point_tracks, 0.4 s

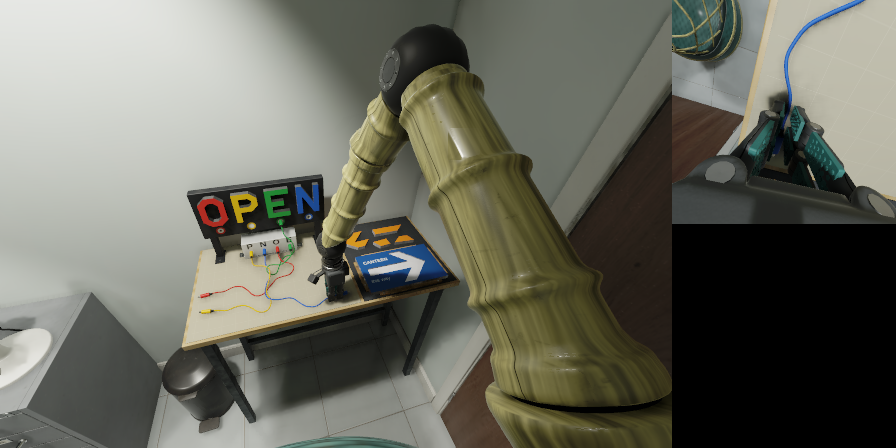R -5 235 891, 3 78 62, -29 -59 75, 11. Camera 756, 0 -79 -62
0: (332.1, 268.7, 0.816)
1: (334.9, 296.1, 0.879)
2: (332.2, 288.8, 0.903)

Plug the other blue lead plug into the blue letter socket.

0: (329.1, 250.6, 0.799)
1: (330.4, 274.5, 0.880)
2: (327.0, 270.3, 0.891)
